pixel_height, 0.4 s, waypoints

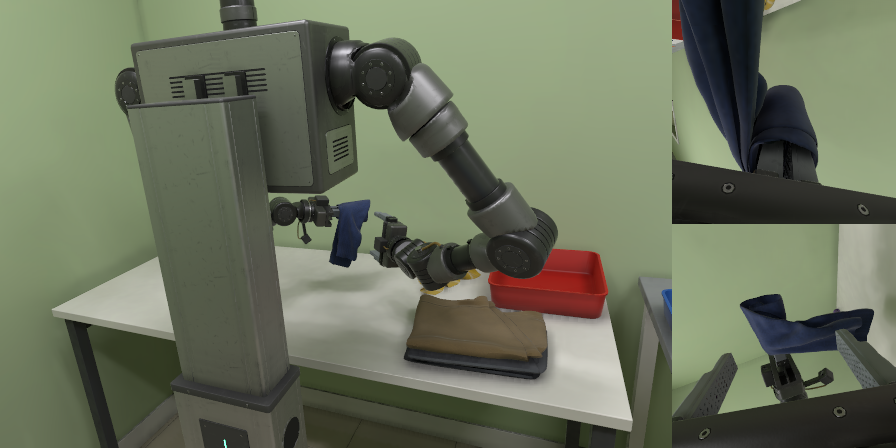R 79 417 1210, -35 0 94, -17 98 -6, 100. L 12 384 1342, 93 17 33, -30 -21 93, 4. Base. Camera 636, -2 30 95, 100 8 0

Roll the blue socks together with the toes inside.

R374238203486474522470 L346205274510514499496 B500500500
